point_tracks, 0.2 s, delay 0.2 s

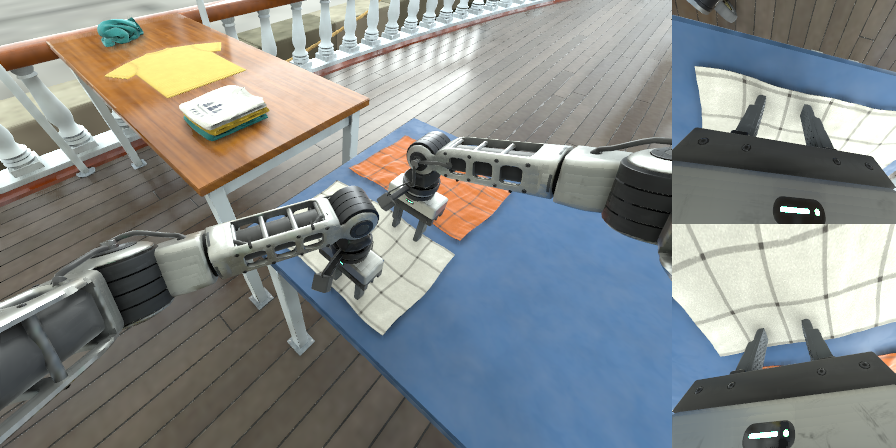R 163 10 661, 0 64 77, -71 -54 45, 49. L 24 118 572, 0 64 77, -70 -54 46, 50. Base. Head -3 50. Camera 1335, 0 -64 -77
0: (417.4, 189.4, 0.569)
1: (418.5, 235.8, 0.646)
2: (394.1, 219.4, 0.677)
10: (349.2, 247.4, 0.480)
11: (334.7, 271.2, 0.588)
12: (360.1, 293.5, 0.556)
base: (0.000, 0.000, 0.000)
head: (-0.052, 0.873)

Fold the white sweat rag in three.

0: (416.3, 192.0, 0.575)
1: (417.5, 237.7, 0.652)
2: (393.4, 221.3, 0.683)
10: (348.9, 250.1, 0.486)
11: (334.6, 273.2, 0.594)
12: (359.8, 295.2, 0.562)
head: (-0.053, 0.874)
